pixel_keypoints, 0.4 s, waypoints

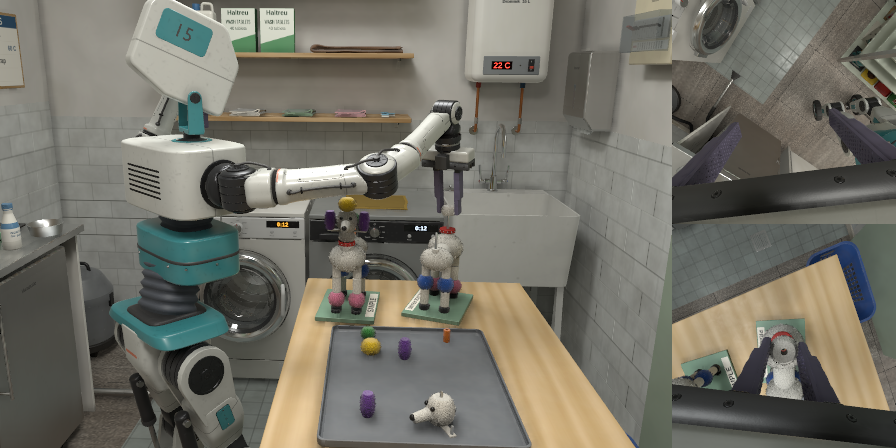R 302 -41 1577, 10 92 38, 83 14 -54, 38. L -485 -346 2020, -1 97 26, 68 19 -71, 128. Base. Camera 621, 1 -97 -25

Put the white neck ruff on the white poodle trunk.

R609426504603488501618491506 L356294500 B499500500
